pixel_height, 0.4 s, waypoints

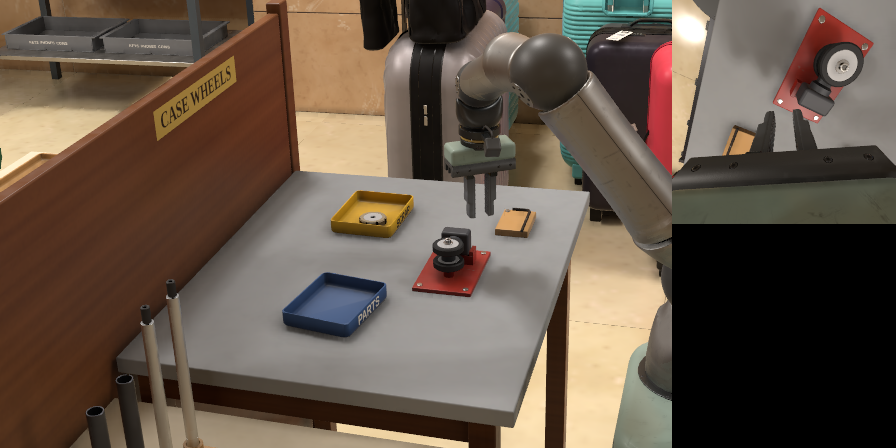R 198 787 1751, 0 100 0, -98 0 -21, 22. Base. Camera 885, -3 42 91, 100 6 0

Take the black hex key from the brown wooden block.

R493203091501402500500 B500500500
